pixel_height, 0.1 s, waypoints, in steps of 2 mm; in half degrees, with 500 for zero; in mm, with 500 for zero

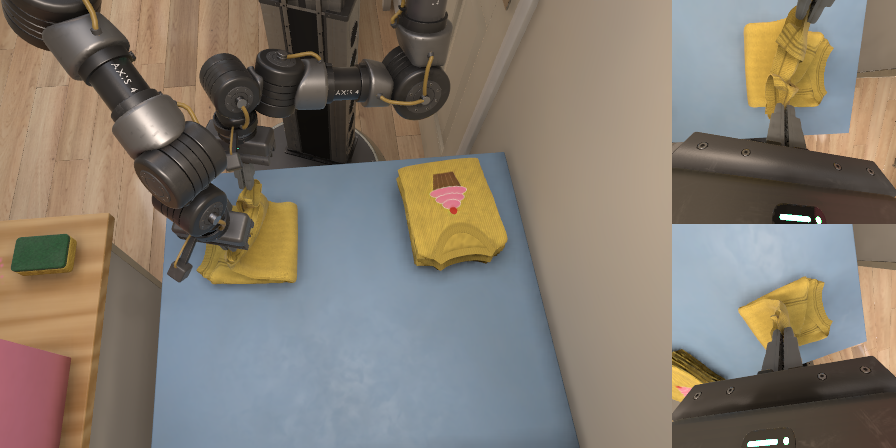R -196 775 298, 2 100 9, -98 1 18, 3. L -174 771 417, -4 97 -25, -99 0 17, 2. Camera 1687, -1 92 40, 100 1 0

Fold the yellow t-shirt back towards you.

R237244456500503500498 L252182458500503500498
